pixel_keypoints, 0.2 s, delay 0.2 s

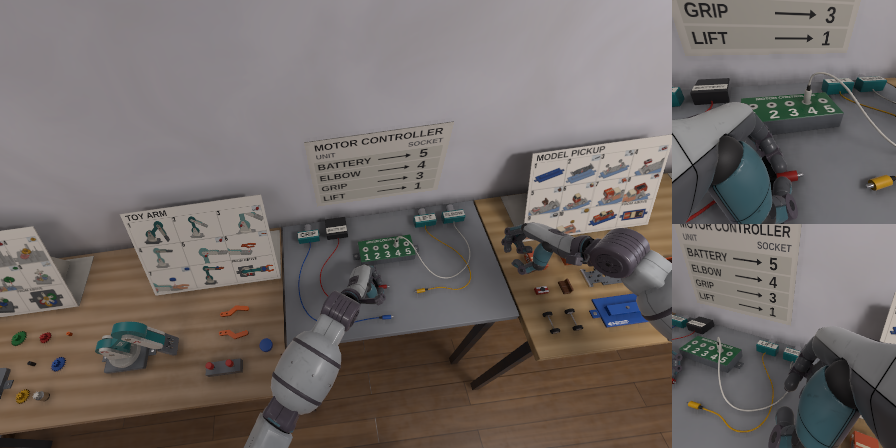R 473 93 972, -38 57 73, -20 -82 54, 11, tips 24 36 133, 26 81 135, 9 55 93. L 143 203 1145, 60 36 71, 16 82 -55, 0, tips 25 -43 133, 28 -69 135, 9 -54 86. Base. Camera 1077, -8 -55 -83

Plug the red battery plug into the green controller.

R707513500t500500500i500501500m500500500 L525573485544594489543586489t500492497i501507497m500500494
